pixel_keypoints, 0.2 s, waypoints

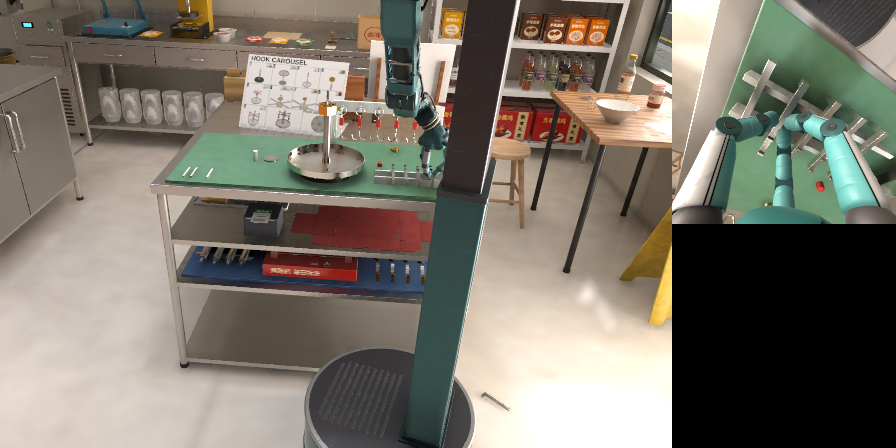R 307 -167 1765, -3 87 49, -100 -6 4, 6, tips 0 -15 152, 8 4 149, -8 5 149. Base. Camera 1558, 4 -87 -49

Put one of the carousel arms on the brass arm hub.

R598362495595415495590414495t500511495i492495495m509495495 B500500500
